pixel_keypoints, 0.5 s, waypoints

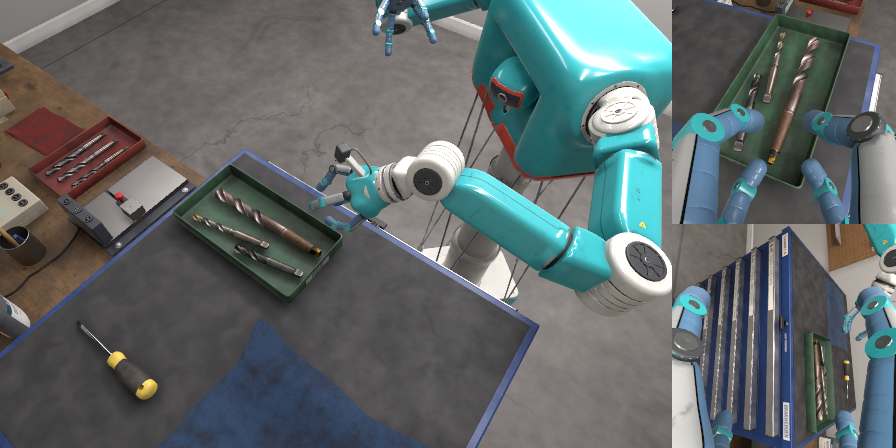R 151 -413 965, 10 99 -11, -91 5 -41, 126, tips 0 -73 123, 72 0 123, 0 72 123, -72 0 123. L -16 -36 768, -74 19 65, -24 -97 0, 44, tips 0 28 123, 28 0 123, 0 -29 123, -29 0 123. Camera 773, 0 -57 -82

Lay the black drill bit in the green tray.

done
